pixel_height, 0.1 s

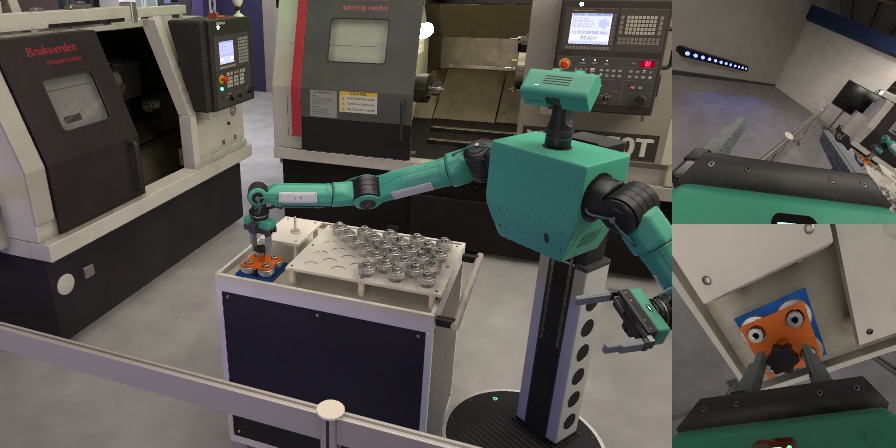R -265 881 1862, 0 100 0, 83 0 -55, 53. L 509 626 982, -99 7 -13, -15 -31 94, 110. Base. Camera 973, 0 39 92, 100 0 0

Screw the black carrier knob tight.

R260248093500447500500 L594322347500500500500 B500500500
